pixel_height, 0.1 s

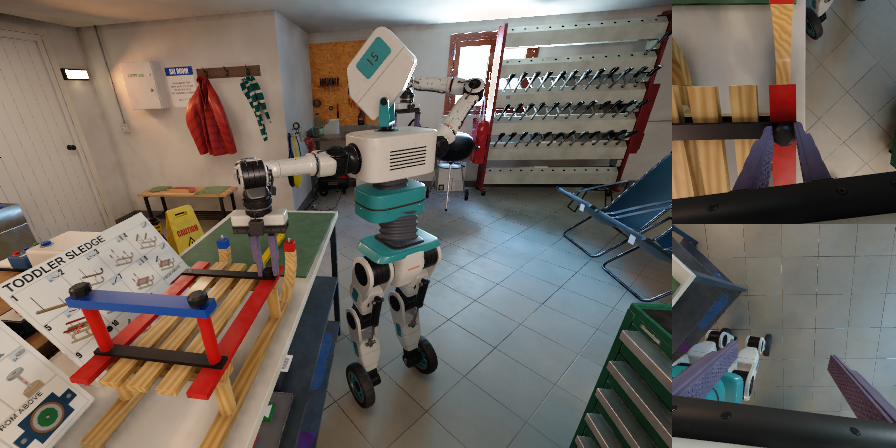R 343 236 1608, 0 100 0, 89 0 46, 128. L -197 429 692, 0 100 0, 100 0 -3, 29. Base. Camera 602, -2 40 92, 100 4 0

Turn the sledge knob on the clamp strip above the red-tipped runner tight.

R404136367 L267269174500511500492 B500500500
